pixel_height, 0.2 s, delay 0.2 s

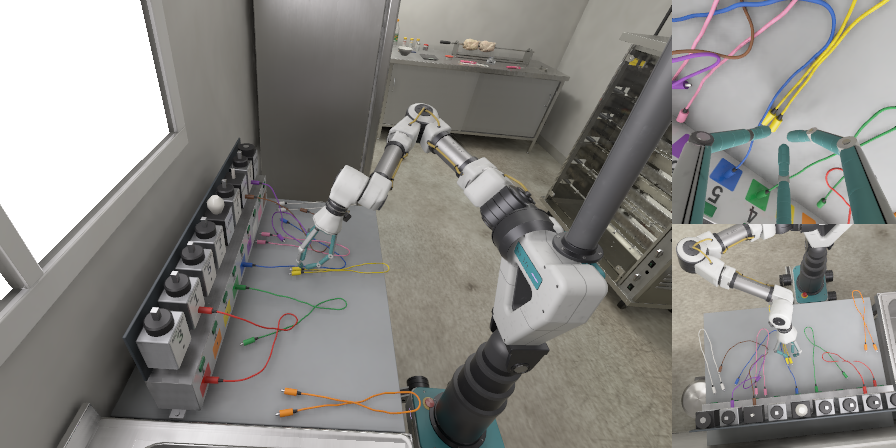R -27 721 722, -36 93 -12, 26 -2 -96, 20, tips 0 -27 200, 10 6 199, -9 5 200. Base. Camera 781, 6 61 79, 100 -9 0

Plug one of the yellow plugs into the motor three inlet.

R306270032501502500499t500500499i500500500m500500500 B500500500
